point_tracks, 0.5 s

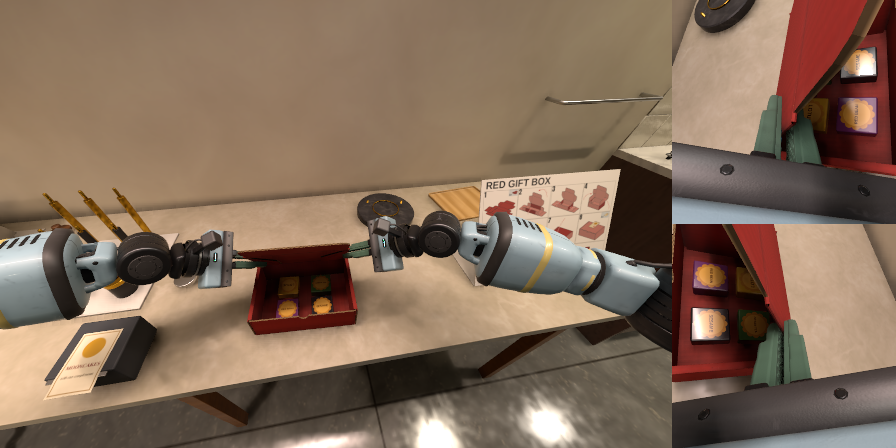R 30 68 537, -78 24 57, -10 -96 27, 3. L -176 86 523, 70 14 70, 8 96 -28, 6. Base. Head 0 42. Camera 570, 0 -74 -67
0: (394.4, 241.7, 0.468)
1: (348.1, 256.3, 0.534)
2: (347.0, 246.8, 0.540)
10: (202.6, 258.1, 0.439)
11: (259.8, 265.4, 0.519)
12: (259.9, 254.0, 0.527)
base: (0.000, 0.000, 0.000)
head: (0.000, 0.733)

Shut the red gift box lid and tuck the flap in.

0: (397.2, 265.9, 0.462)
1: (348.6, 267.7, 0.532)
2: (348.0, 259.3, 0.533)
10: (202.8, 284.5, 0.433)
11: (261.1, 276.2, 0.519)
12: (260.4, 267.5, 0.519)
